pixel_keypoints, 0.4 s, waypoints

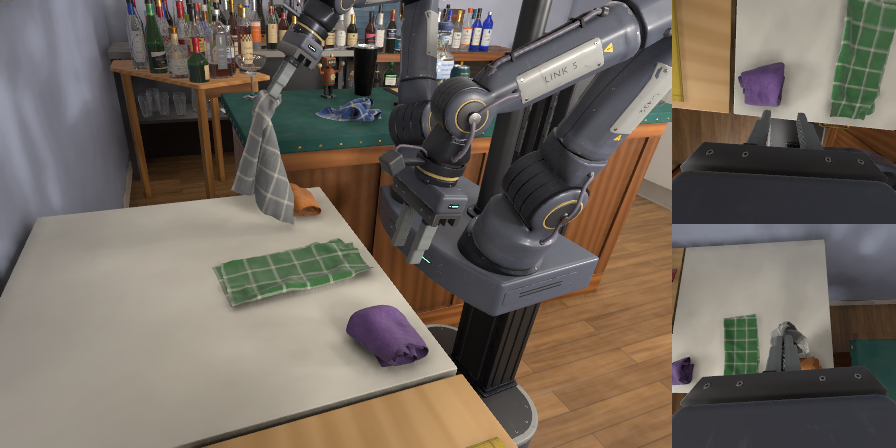R -128 -275 895, -56 81 19, -40 -46 79, 2. L 111 36 678, -24 84 48, -39 -54 75, 37. Base. Camera 1301, 4 -87 -49

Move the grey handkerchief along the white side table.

R418308538389382540388379534 L596430500 B500500500
